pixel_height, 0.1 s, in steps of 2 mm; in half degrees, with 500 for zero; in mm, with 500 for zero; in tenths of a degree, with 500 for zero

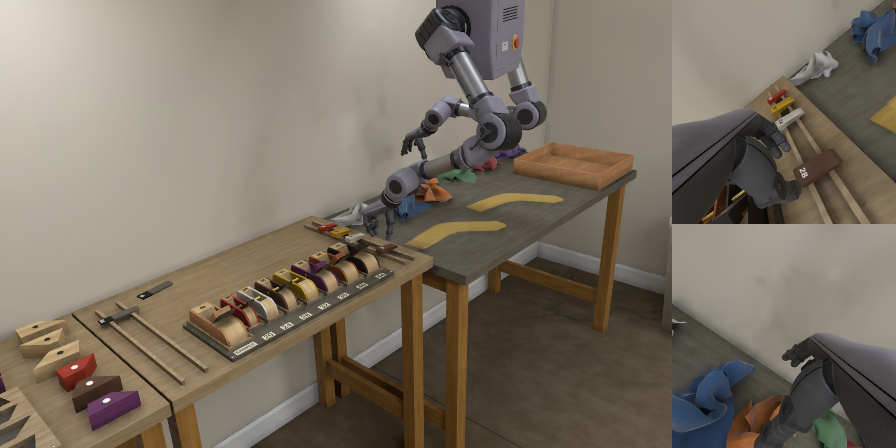R 264 677 2248, 1 99 15, -60 -11 79, 96, tips 15 -12 123, 26 105 124, 5 106 125, -16 106 122, -40 102 103. L 93 768 1733, 0 100 0, 69 0 -73, 40, tips 15 -19 124, 23 -74 126, 5 -74 126, -11 -40 66, -27 -38 59. Base. Camera 1698, -2 39 92, 100 6 0

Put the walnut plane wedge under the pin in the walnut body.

R414155511t500500500 L380234462500500500499t500500500i500499500m500499500r500500500l500500500 B500500500
